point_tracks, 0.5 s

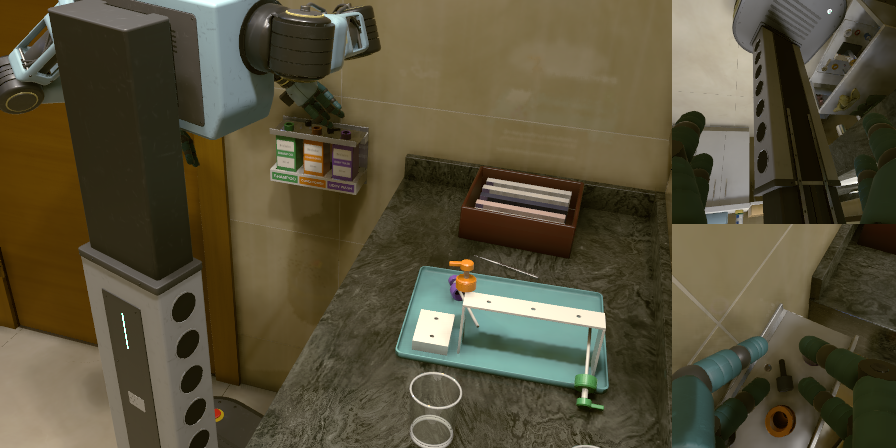R -9 -257 1764, 68 53 51, 16 57 -81, 22, tips 18 -19 131, 19 19 131, -19 19 131, -19 -19 131. L -378 -136 1647, 6 100 -7, 99 -7 -11, 112, tips 19 66 131, 19 -66 131, -19 -66 131, -19 66 131. Base. Camera 1644, 1 -86 -51
0: (295.4, 81.5, 1.703)
1: (329.9, 109.5, 1.781)
2: (332.8, 117.6, 1.747)
3: (0.018, -0.019, 0.131)
4: (0.019, 0.019, 0.131)
5: (-0.019, 0.019, 0.131)
6: (-0.019, -0.019, 0.131)
10: (160.3, 107.1, 1.655)
11: (191.7, 158.8, 1.639)
12: (133.7, 163.3, 1.654)
13: (0.019, 0.066, 0.131)
14: (0.019, -0.066, 0.131)
15: (-0.019, -0.066, 0.131)
16: (-0.019, 0.066, 0.131)
base: (0.000, 0.000, 0.000)

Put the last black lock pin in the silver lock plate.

0: (293.3, 85.9, 1.705)
1: (329.3, 110.2, 1.785)
2: (334.6, 116.7, 1.751)
5: (-0.019, 0.020, 0.131)
6: (-0.019, -0.020, 0.131)
10: (160.3, 107.0, 1.655)
11: (191.8, 158.8, 1.639)
12: (133.7, 163.3, 1.654)
